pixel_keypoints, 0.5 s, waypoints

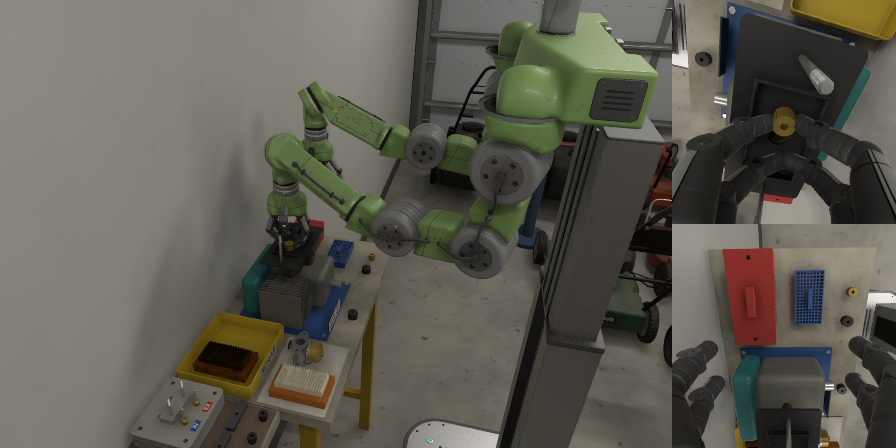R -55 -102 1457, -1 86 51, 97 14 -22, 115, tips 18 -66 147, 18 65 147, -18 66 147, -18 -66 147. L -115 35 1292, 0 77 64, -100 -4 4, 12, tips 19 14 146, 18 -14 146, -18 -5 143, -18 6 143. Base. Camera 1771, 0 -86 -51

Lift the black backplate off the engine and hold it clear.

R479385500456440501505449499t500500500i500500500m500500500r500500500 L450456496449514496457515496t500482492i500526488m500515491r500485492 B500500500
